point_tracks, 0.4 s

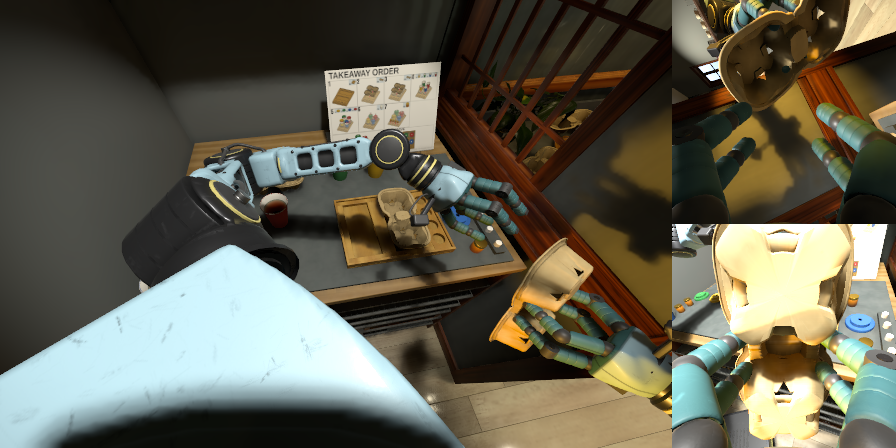R 334 133 388, -51 -47 72, 86 -32 40, 55, tips 19 -35 131, 19 36 131, -19 37 131, -19 -37 131. L 274 -2 406, 81 58 -5, -9 22 97, 55, tips 19 36 131, 19 -35 131, -19 -35 131, -19 35 131. Base. Head 51 55. Camera 1479, 0 -57 -82
0: (647.2, 371.8, 0.301)
1: (527.7, 315.2, 0.373)
2: (551.0, 294.3, 0.403)
3: (0.019, -0.035, 0.131)
4: (0.019, 0.036, 0.131)
5: (-0.019, 0.037, 0.131)
6: (-0.019, -0.037, 0.131)
10: (436.6, 181.9, 0.412)
11: (480.1, 226.5, 0.442)
12: (513.1, 216.8, 0.370)
13: (0.019, 0.036, 0.131)
14: (0.019, -0.035, 0.131)
15: (-0.019, -0.035, 0.131)
16: (-0.019, 0.035, 0.131)
base: (0.000, 0.000, 0.000)
head: (0.891, 0.961)

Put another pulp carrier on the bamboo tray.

0: (612.4, 370.8, 0.354)
1: (537.8, 315.1, 0.373)
2: (554.8, 291.9, 0.394)
3: (0.019, -0.028, 0.130)
4: (0.017, 0.024, 0.130)
5: (-0.021, 0.025, 0.130)
6: (-0.021, -0.025, 0.130)
10: (451.7, 203.6, 0.429)
11: (485.8, 261.2, 0.439)
12: (521.9, 249.8, 0.369)
14: (0.019, -0.036, 0.131)
15: (-0.019, -0.036, 0.131)
16: (-0.019, 0.036, 0.131)
